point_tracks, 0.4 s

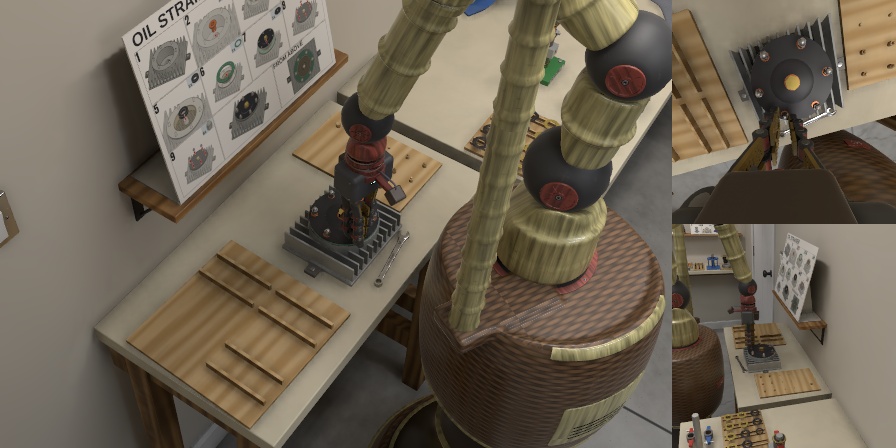R 42 10 1612, -3 63 77, 76 -49 43, 14. Camera 1329, 3 -64 -77
0: (361.7, 183.6, 1.519)
1: (351.3, 233.5, 1.605)
2: (365.5, 224.0, 1.619)

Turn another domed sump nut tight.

0: (357.3, 175.9, 1.529)
1: (347.1, 226.0, 1.614)
2: (360.8, 217.0, 1.628)
